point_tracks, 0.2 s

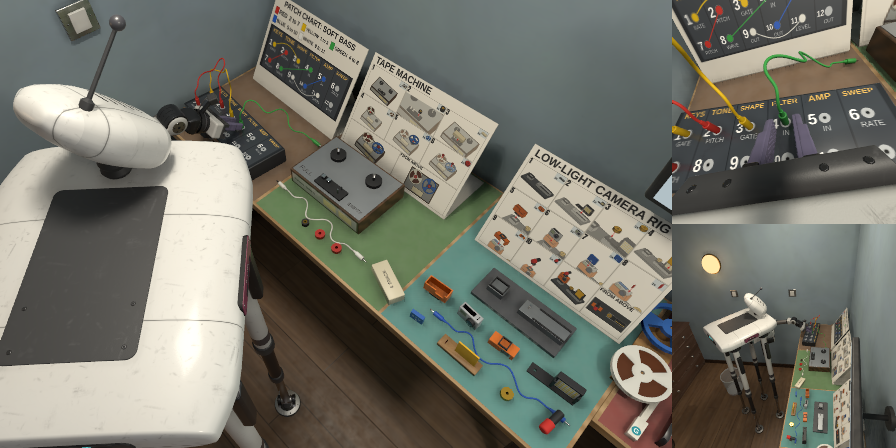R -309 -307 1502, 59 -12 80, 69 59 -43, 24. Base. Camera 1129, -1 -58 -82
0: (202.5, 120.8, 1.406)
1: (229.8, 119.1, 1.511)
2: (238.5, 126.3, 1.492)
base: (0.000, 0.000, 0.000)

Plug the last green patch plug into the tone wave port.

0: (193.2, 120.0, 1.373)
1: (221.0, 118.6, 1.480)
2: (230.8, 126.1, 1.459)
